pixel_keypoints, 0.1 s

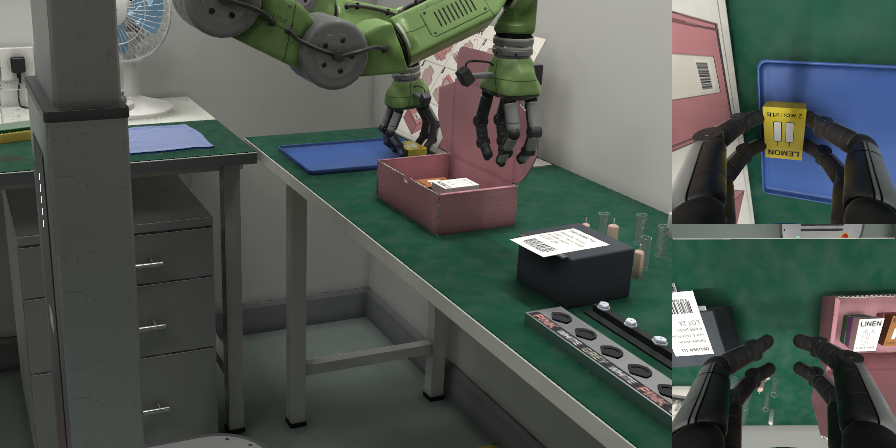R 260 -110 1474, -2 95 32, -39 -31 87, 21, tips 19 -19 147, 18 18 146, -18 18 147, -18 -18 146. L 160 -167 2052, 9 91 40, -92 23 -32, 40, tips 19 28 146, 18 -28 146, -18 -28 146, -18 28 146. Base. Camera 1281, 2 -95 -32

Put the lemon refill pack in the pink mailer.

R672277500675398499658387501t500500500i500500500m500500500r500500500 L571280495565365496583358494t500486496i500522494m500522493r500477493 B500500500
